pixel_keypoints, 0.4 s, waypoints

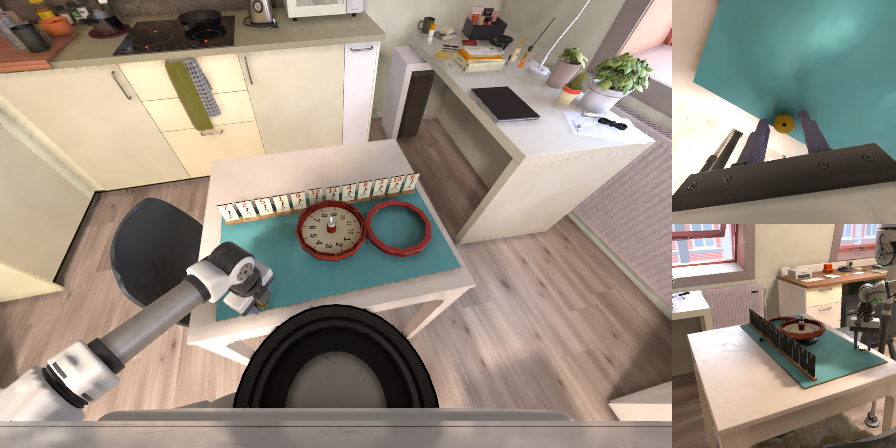R -196 203 648, 0 58 81, 50 -70 50, 43. Base. Head 0 54. Camera 1419, 0 -59 -81

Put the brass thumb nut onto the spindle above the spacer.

R412588501422618518427609485
